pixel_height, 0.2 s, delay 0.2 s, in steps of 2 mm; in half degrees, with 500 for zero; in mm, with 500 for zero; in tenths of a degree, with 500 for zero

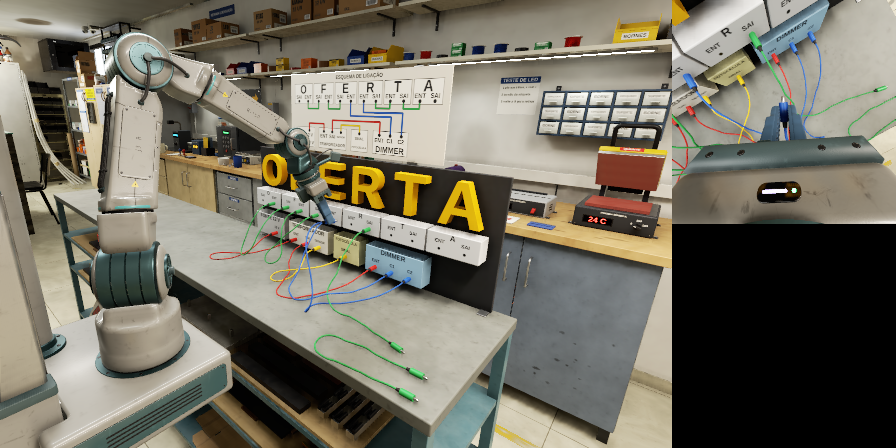R -15 280 964, 41 90 16, 38 -1 -92, 11. Base. Camera 1363, 1 29 96, 100 -2 0

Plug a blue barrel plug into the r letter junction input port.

R327218531500464501489 B500500500
